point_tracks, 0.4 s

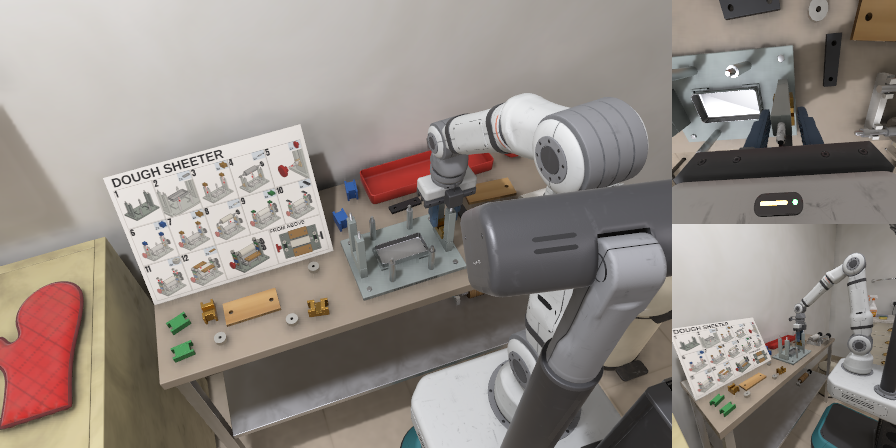R 234 -14 1109, 10 65 75, 95 -28 12, 35. Base. Camera 1697, -10 -65 -75
0: (446.2, 176.7, 1.019)
1: (430.8, 220.0, 1.106)
2: (454.3, 212.9, 1.112)
base: (0.000, 0.000, 0.000)

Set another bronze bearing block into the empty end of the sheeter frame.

0: (447.7, 158.7, 0.982)
1: (431.6, 204.9, 1.069)
2: (456.0, 197.7, 1.075)
